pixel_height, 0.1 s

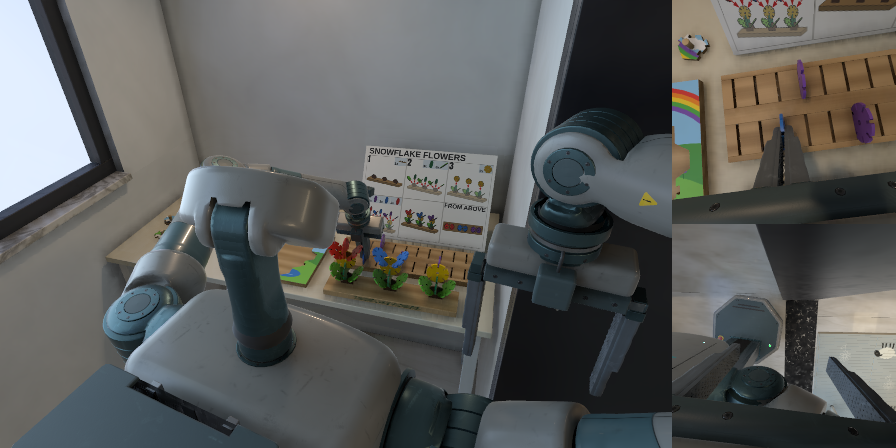R 205 424 346, 0 100 0, 90 0 -44, 128. L 46 800 1076, 10 94 32, 95 0 -31, 3. Base. Camera 845, -3 54 84, 100 5 0

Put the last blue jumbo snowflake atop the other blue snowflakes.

L364247068500500500497
